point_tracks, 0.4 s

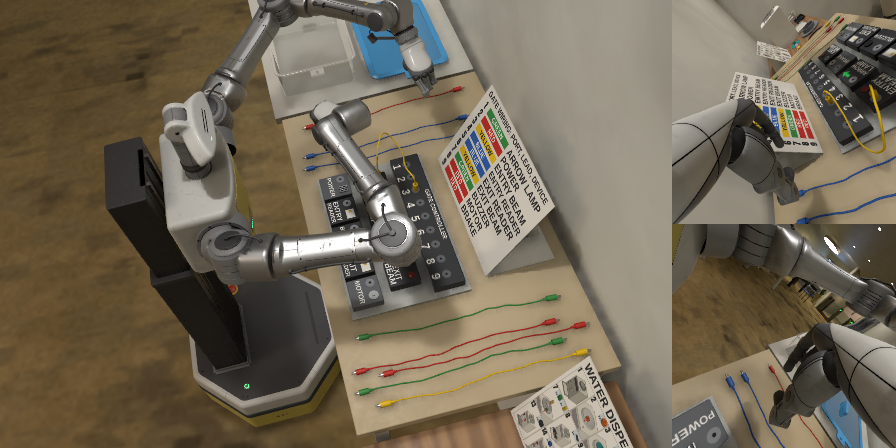R -25 -251 1816, 8 35 93, -66 -68 32, 17, tips 16 27 122, 17 74 123, 7 47 80, -11 43 71. L 243 -380 1855, 30 52 80, -33 -73 60, 18, tips 16 -27 122, 17 -75 123, 7 -47 80, -11 -44 71. Base. Camera 2399, -13 -55 -83
0: (321.4, 110.4, 1.704)
1: (330.3, 137.0, 1.810)
2: (321.5, 128.4, 1.822)
3: (0.016, 0.027, 0.122)
4: (0.017, 0.074, 0.123)
5: (0.007, 0.047, 0.080)
6: (-0.011, 0.043, 0.071)
10: (412.0, 58.3, 1.759)
11: (417.9, 84.8, 1.866)
12: (423.4, 92.9, 1.844)
13: (0.016, -0.027, 0.122)
14: (0.017, -0.075, 0.123)
15: (0.007, -0.047, 0.080)
16: (-0.011, -0.044, 0.071)
base: (0.000, 0.000, 0.000)

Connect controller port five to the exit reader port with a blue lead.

0: (322.1, 112.1, 1.768)
1: (321.3, 143.2, 1.865)
2: (314.8, 133.6, 1.879)
3: (0.015, 0.027, 0.122)
10: (424.9, 63.9, 1.790)
11: (439.2, 85.3, 1.891)
12: (444.3, 93.4, 1.868)
